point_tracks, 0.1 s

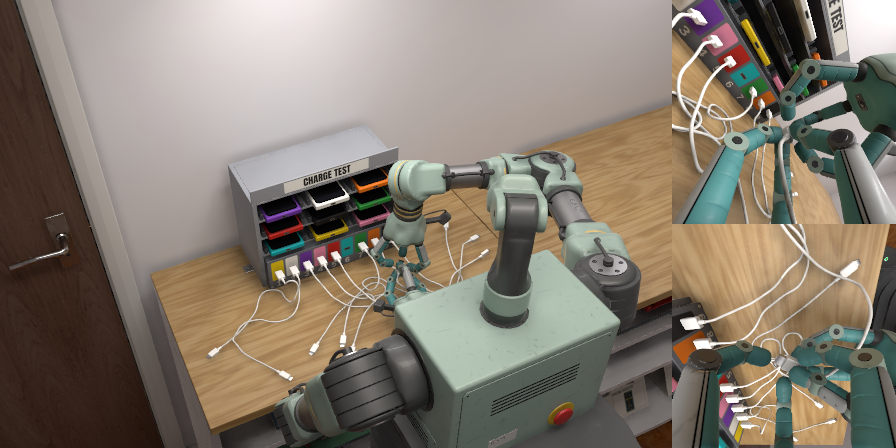R 142 86 1646, -4 73 68, -23 66 -72, 32, tips 0 -24 133, 21 12 133, -21 12 133. L 140 105 1636, -22 -68 70, -6 -71 -70, 2, tips 0 15 145, 6 -4 143, -4 -5 143. Base. Camera 1253, -3 -75 -66
0: (404.9, 222.3, 1.564)
1: (401.4, 254.1, 1.665)
2: (397.5, 270.7, 1.627)
3: (0.000, -0.024, 0.133)
4: (0.021, 0.012, 0.133)
5: (-0.021, 0.012, 0.133)
10: (415.3, 312.8, 1.552)
11: (399.3, 267.5, 1.628)
12: (399.3, 274.3, 1.644)
13: (0.000, 0.015, 0.145)
14: (0.006, -0.004, 0.143)
15: (-0.004, -0.005, 0.143)
base: (0.000, 0.000, 0.000)

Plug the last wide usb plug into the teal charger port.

0: (405.0, 224.3, 1.567)
1: (401.0, 257.1, 1.665)
2: (397.7, 271.1, 1.634)
3: (0.000, -0.021, 0.133)
4: (0.017, 0.010, 0.133)
5: (-0.016, 0.009, 0.133)
10: (415.3, 312.7, 1.552)
11: (399.2, 264.5, 1.621)
12: (399.3, 277.2, 1.651)
13: (0.000, -0.011, 0.129)
14: (-0.019, 0.011, 0.121)
15: (0.020, 0.012, 0.120)
